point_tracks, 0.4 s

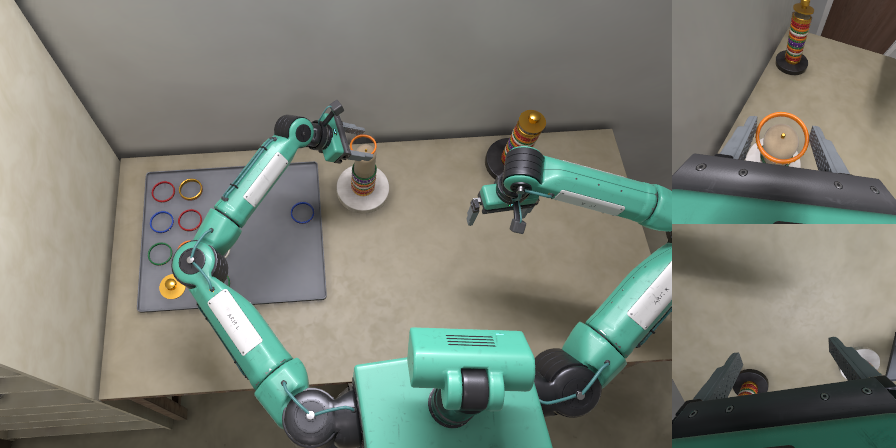R 362 -18 1335, 0 41 91, -99 13 -6, 110. L 68 -200 1482, 79 6 61, 24 89 -39, 67. Base. Camera 2281, 0 -41 -91
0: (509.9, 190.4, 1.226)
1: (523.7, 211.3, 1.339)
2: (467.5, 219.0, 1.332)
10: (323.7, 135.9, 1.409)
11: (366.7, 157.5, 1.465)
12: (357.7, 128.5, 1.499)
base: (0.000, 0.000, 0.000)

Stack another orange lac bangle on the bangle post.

0: (509.8, 190.4, 1.226)
1: (523.6, 211.3, 1.339)
2: (467.4, 219.0, 1.332)
10: (327.6, 137.1, 1.412)
11: (369.8, 156.7, 1.471)
12: (361.9, 131.5, 1.501)
base: (0.000, 0.000, -0.001)
